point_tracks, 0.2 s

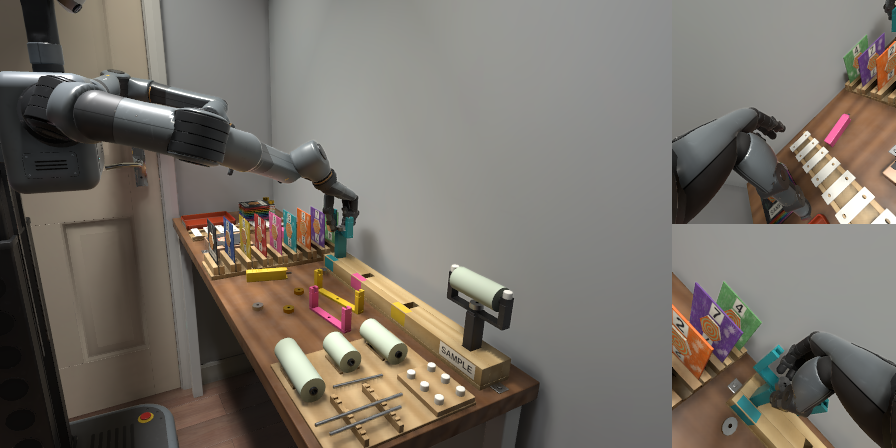R 11 2 1192, 2 97 26, 77 -18 61, 26, tips 17 25 124, 25 68 125, 6 68 125, -13 40 67. L -310 -185 1517, -2 96 29, -95 8 -30, 96, tips 17 13 122, 29 -106 123, 6 -107 125, -18 -107 121. Base. Camera 476, 2 -96 -29
0: (337.9, 180.7, 1.161)
1: (332.3, 225.5, 1.178)
2: (345.2, 222.4, 1.206)
3: (0.017, 0.025, 0.124)
4: (0.025, 0.068, 0.125)
5: (0.006, 0.068, 0.125)
6: (-0.013, 0.040, 0.067)
10: (245.1, 135.4, 1.482)
11: (229.7, 170.8, 1.500)
12: (263.2, 169.5, 1.534)
13: (0.017, 0.013, 0.122)
14: (0.029, -0.106, 0.123)
15: (0.006, -0.107, 0.125)
16: (-0.018, -0.107, 0.121)
base: (0.000, 0.000, 0.000)

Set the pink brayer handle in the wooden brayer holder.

0: (338.0, 180.9, 1.159)
1: (332.4, 225.7, 1.176)
2: (345.4, 222.6, 1.204)
4: (0.026, 0.068, 0.125)
5: (0.006, 0.068, 0.124)
10: (245.0, 135.4, 1.483)
11: (229.7, 170.8, 1.500)
12: (263.1, 169.5, 1.535)
